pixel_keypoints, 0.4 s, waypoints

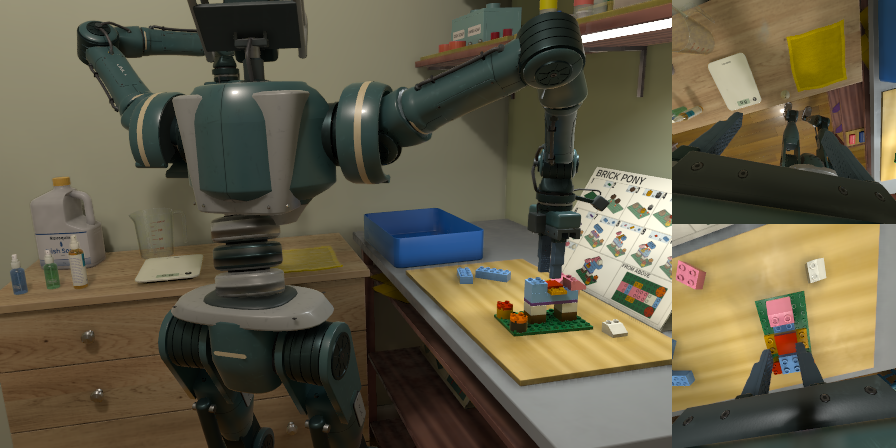R 420 89 1059, 1 98 21, 14 21 -97, 33. L -279 -253 1424, 4 97 23, 95 3 -32, 110. Base. Camera 465, -4 -97 -23

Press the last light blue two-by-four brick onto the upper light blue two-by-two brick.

R681464585666543580690552586 L390287500 B500500500
